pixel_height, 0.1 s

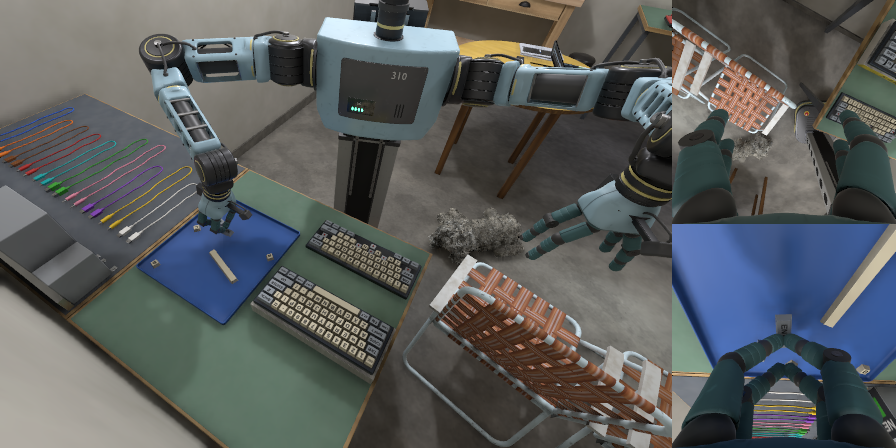R -276 630 511, -24 97 10, -41 0 -91, 0, tips 19 -7 130, 19 7 131, -19 6 130, -19 -5 131. L 414 389 287, 0 100 0, -99 0 13, 112, tips 19 66 131, 19 -66 131, -19 -66 131, -19 66 131. Base. Camera 688, 4 77 64, 100 -6 0

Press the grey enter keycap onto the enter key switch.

R246220068501503500500t500511495i500483491m500484492r500516492 L571249298500500500500
